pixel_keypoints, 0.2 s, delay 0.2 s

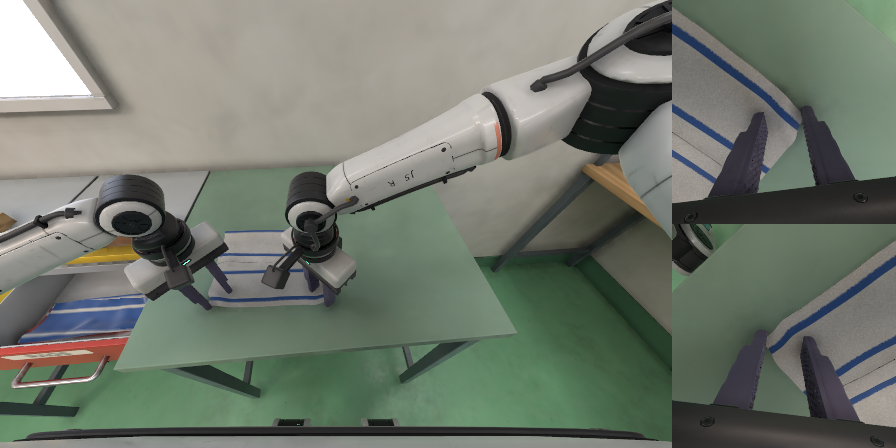R -30 145 475, 0 66 75, -74 -50 45, 36. L -253 149 472, 0 66 75, -66 56 -50, 36. Base. Head 0 48. Camera 1314, 0 -67 -74

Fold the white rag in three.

R481554506491609511477589499 L354557506372614511391592498 B500500500
